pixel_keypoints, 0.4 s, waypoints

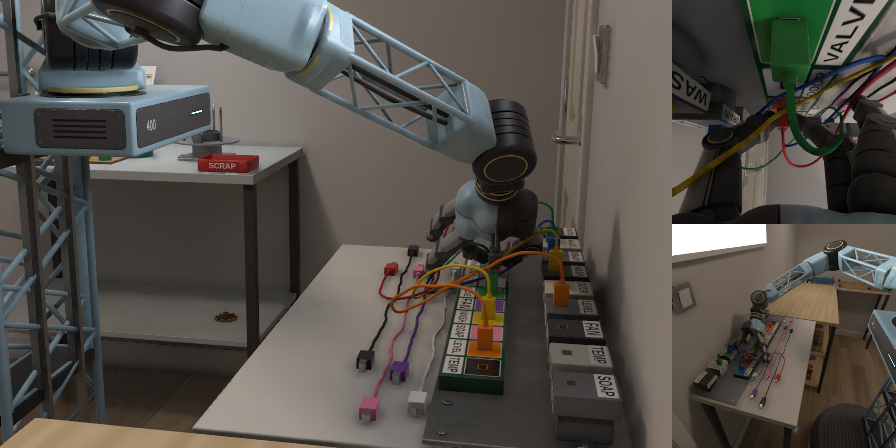R 240 46 1320, 12 54 83, -98 -8 19, 11, tips 0 -20 175, 30 94 177, 0 15 177, -30 95 176. Base. Camera 394, 0 -97 -22

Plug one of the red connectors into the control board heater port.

R658483502663548502647547501t500499500i500522488m500502500r500521488 B500500500
